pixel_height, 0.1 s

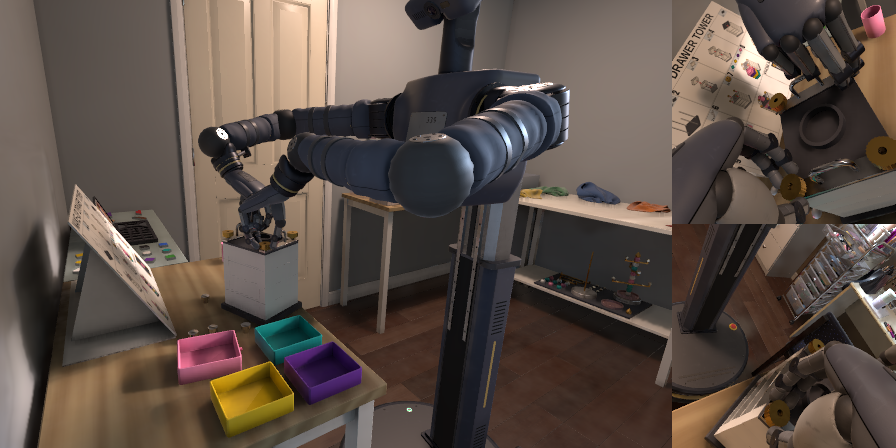R -189 246 885, 0 100 0, 93 0 -37, 21, tips 11 28 124, 24 63 125, 6 64 126, -9 40 61, -21 40 55. L -143 247 742, -1 100 0, 93 0 -37, 20, tips 20 -28 124, 24 -66 126, 5 -61 125, -10 -40 59, -22 -40 54. Base. Camera 437, 1 26 97, 100 -3 0

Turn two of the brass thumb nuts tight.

R256223191500500500507t501497500i500503500m500504500r500500500l500500500 L264242190500500500508t499504500i500496500m500494500r500500501l500500501 B500500500
